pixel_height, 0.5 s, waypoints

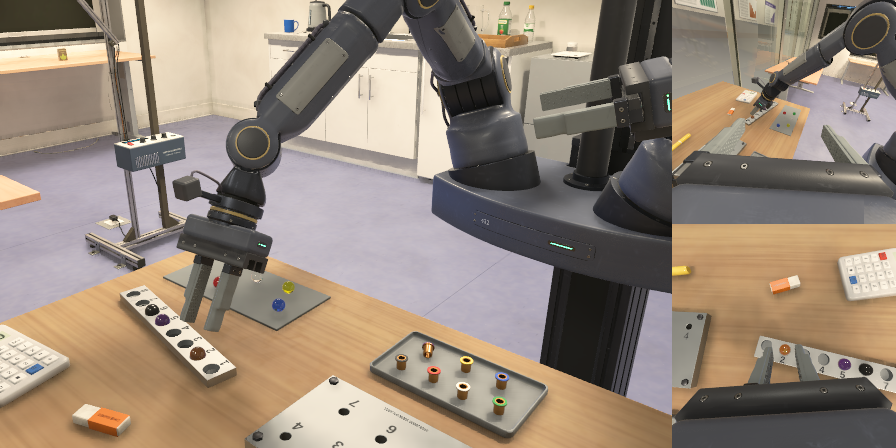R -170 384 641, -29 85 -45, -84 0 54, 31. L 230 128 636, -90 27 35, 35 -5 94, 110. Camera 447, 0 37 93, 100 0 0

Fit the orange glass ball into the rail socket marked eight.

R196334042 L549111318500500500500
